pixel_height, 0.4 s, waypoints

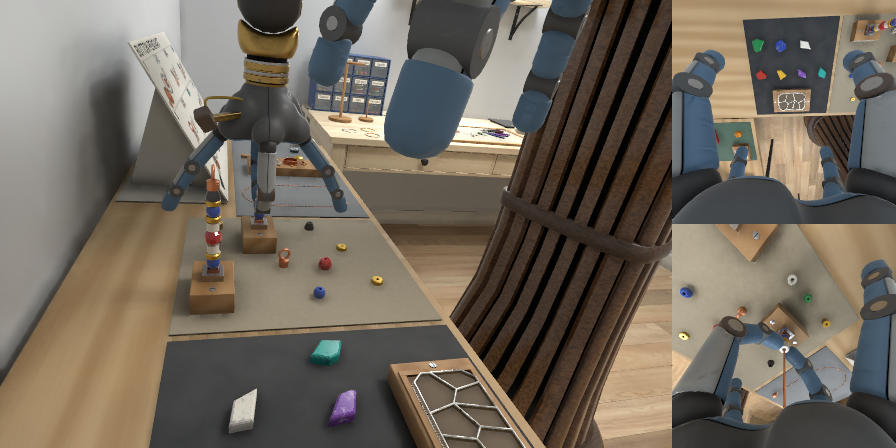R -85 257 588, 0 100 0, -25 0 97, 10, tips 0 -14 162, 127 0 171, 0 15 162, -127 0 171. L 90 27 222, -12 99 -3, -83 -8 55, 195, tips 0 110 179, 110 0 179, 0 -110 179, -110 0 179. Camera 319, 5 42 91, 99 -12 0

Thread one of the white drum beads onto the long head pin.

R259205062500500500503t500498500i501500500m500501500r500500500 L500108292500500500500
